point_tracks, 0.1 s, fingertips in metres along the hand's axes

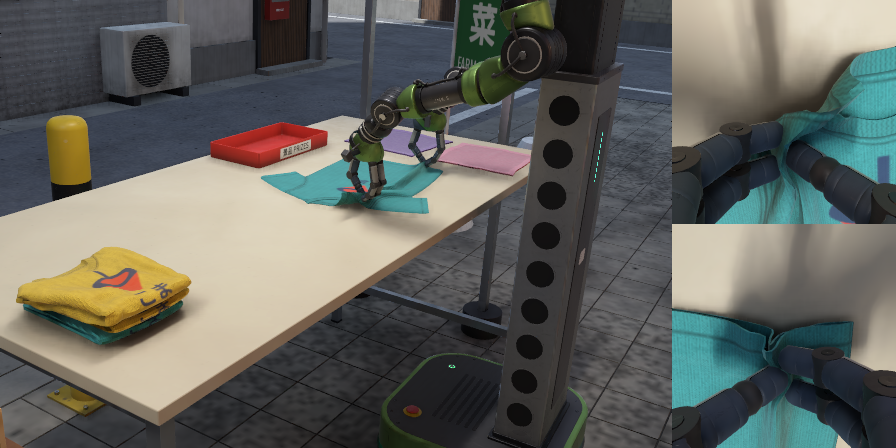R 248 -174 2120, -6 95 31, 96 14 -25, 0, tips 0 -6 142, 12 6 144, -12 7 145. L 69 -71 1823, -1 92 39, -71 -29 64, 0, tips 0 9 143, 12 -8 144, -12 -8 144. Base. Camera 603, 4 -94 -35
0: (429.1, 116.8, 2.083)
1: (421.2, 159.5, 2.122)
2: (428.3, 160.4, 2.117)
3 thumb: (0.000, -0.006, 0.142)
4 index: (0.012, 0.006, 0.144)
5 middle: (-0.012, 0.007, 0.145)
10: (365.5, 144.8, 1.776)
11: (360.9, 192.2, 1.830)
12: (367.1, 194.4, 1.817)
13 thumb: (0.000, 0.009, 0.143)
14 index: (0.012, -0.008, 0.144)
15 middle: (-0.012, -0.008, 0.144)
base: (0.000, 0.000, 0.000)

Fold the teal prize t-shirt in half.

0: (427.5, 106.9, 2.077)
1: (419.5, 149.8, 2.116)
2: (426.7, 150.7, 2.111)
3 thumb: (0.000, 0.008, 0.134)
4 index: (0.012, -0.005, 0.139)
5 middle: (-0.012, -0.006, 0.139)
10: (362.9, 133.2, 1.770)
11: (358.4, 181.0, 1.824)
12: (364.5, 183.2, 1.811)
13 thumb: (0.000, -0.007, 0.135)
14 index: (0.012, 0.004, 0.139)
15 middle: (-0.012, 0.004, 0.139)
